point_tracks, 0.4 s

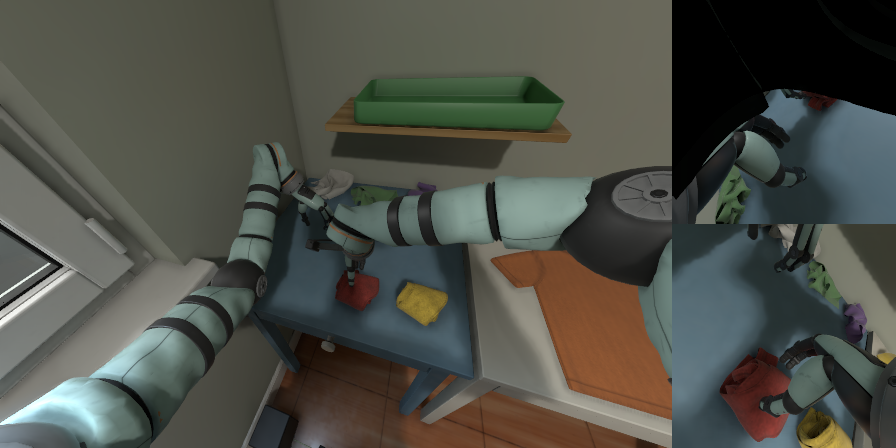R 46 118 538, -1 89 46, 32 -43 84, 53, tips 12 7 104, 18 72 105, 3 72 105. L -53 0 616, 8 73 68, -95 -14 26, 40, tips 13 -13 104, 18 -65 105, 4 -66 105. Base. Head 17 29. Camera 1258, -8 -73 -68
0: (356.8, 228.3, 0.483)
1: (350.1, 282.0, 0.507)
2: (357.5, 263.3, 0.569)
3: (0.012, 0.007, 0.104)
4: (0.018, 0.072, 0.105)
5: (0.003, 0.072, 0.105)
10: (308.8, 186.4, 0.534)
11: (305.8, 221.4, 0.623)
12: (326.1, 224.5, 0.608)
13: (0.013, -0.013, 0.104)
14: (0.018, -0.065, 0.105)
15: (0.004, -0.066, 0.105)
base: (0.000, 0.000, 0.000)
head: (0.300, 0.500)

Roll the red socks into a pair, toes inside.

0: (354.5, 231.6, 0.472)
1: (347.6, 284.9, 0.504)
2: (356.8, 262.8, 0.567)
3: (0.012, 0.002, 0.104)
4: (0.018, 0.076, 0.105)
5: (0.003, 0.076, 0.105)
10: (308.8, 186.4, 0.533)
11: (305.8, 221.4, 0.623)
12: (326.0, 224.5, 0.608)
14: (0.018, -0.064, 0.105)
